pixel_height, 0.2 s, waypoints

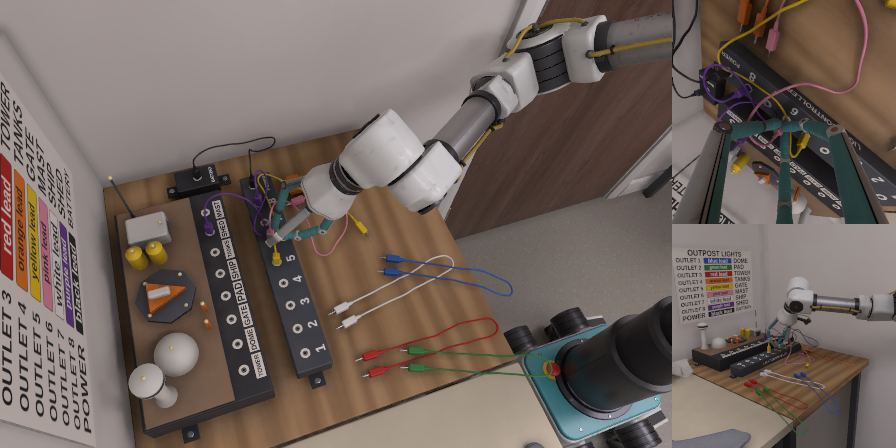R -69 738 412, -54 84 0, 35 22 -91, 3, tips 0 -11 199, 1 1 196, -9 7 199. Base. Camera 802, 4 86 51, 100 -5 0

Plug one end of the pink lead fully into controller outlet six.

R276235057500500500497t500511496i491495496m514490494 B500500500
